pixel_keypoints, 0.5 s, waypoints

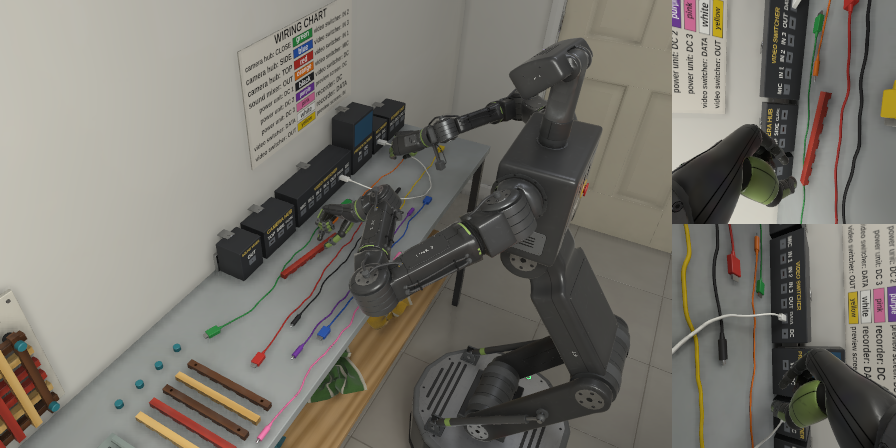R 212 -222 1854, -6 19 98, -100 5 -7, 9, tips 15 30 125, 15 64 125, 6 43 75, -10 40 66, -21 39 60. L -31 44 1516, -56 80 23, 52 55 -65, 9, tips 15 -30 124, 15 -64 126, 6 -43 74, -10 -41 66, -21 -39 59. Base. Camera 1911, -1 -78 -62

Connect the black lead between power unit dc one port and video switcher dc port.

R557402482567423477555420484t500500500i500500500m500500500r500500500l500500500 L480523439472594429460586427t500500500i500500500m500500500r500500500l501500499 B500500500
